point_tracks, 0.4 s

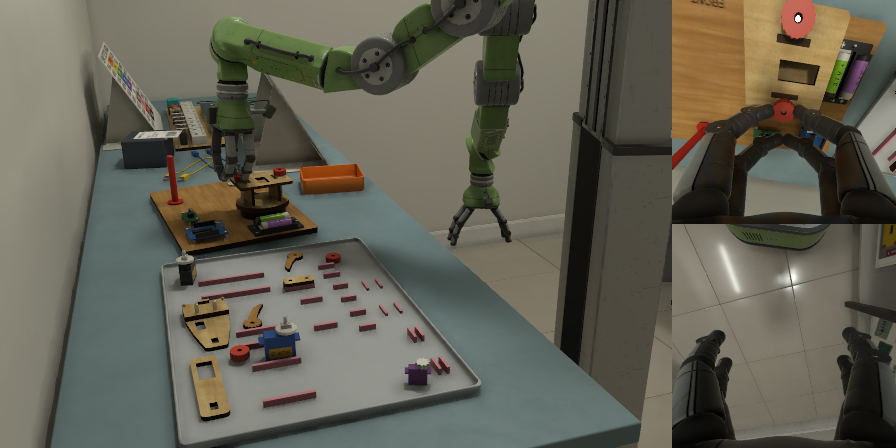R 386 35 1858, 3 93 36, -100 5 -5, 126, tips 18 -74 147, 18 74 147, -18 74 147, -18 -74 147. L -204 -96 1353, -5 95 30, 50 28 -82, 18, tips 19 16 146, 18 -18 147, -18 -7 143, -18 6 143. Base. Camera 1314, -3 -93 -36
0: (480.1, 193.7, 1.815)
1: (505.0, 234.5, 1.861)
2: (451.4, 237.5, 1.854)
3: (0.018, -0.074, 0.147)
4: (0.018, 0.074, 0.147)
5: (-0.018, 0.074, 0.147)
6: (-0.018, -0.074, 0.147)
10: (231.4, 112.7, 1.317)
11: (235.0, 176.1, 1.337)
12: (227.6, 171.7, 1.369)
13: (0.019, 0.016, 0.146)
14: (0.018, -0.018, 0.147)
15: (-0.018, -0.007, 0.143)
16: (-0.018, 0.006, 0.143)
base: (0.000, 0.000, 0.000)

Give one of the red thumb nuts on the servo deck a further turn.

10: (231.4, 112.7, 1.322)
11: (228.2, 173.8, 1.357)
12: (233.8, 170.6, 1.377)
13: (0.018, 0.009, 0.144)
14: (0.018, -0.008, 0.143)
15: (-0.018, -0.008, 0.143)
16: (-0.018, 0.007, 0.143)
